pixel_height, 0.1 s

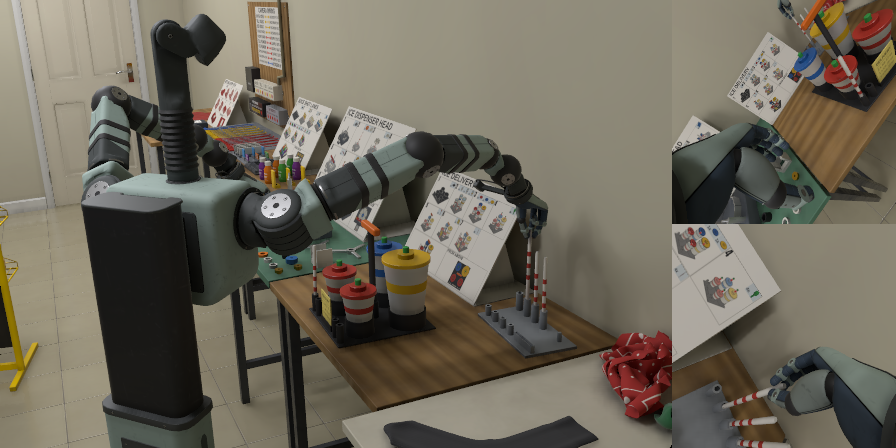R 429 592 1678, 0 100 1, 83 -1 56, 2, tips 13 33 104, 20 47 105, 5 48 105, -8 34 52. L -239 585 1920, 0 100 3, -97 1 -25, 54, tips 13 -6 104, 18 -72 106, 3 -73 105, -10 -73 102. Base. Camera 813, -2 31 95, 100 5 0

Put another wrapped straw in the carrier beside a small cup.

R529218259500500500498t500503499i500499500m500499500r500500500 L257213228t500500500i500500500m500500500r500501500 B500500500
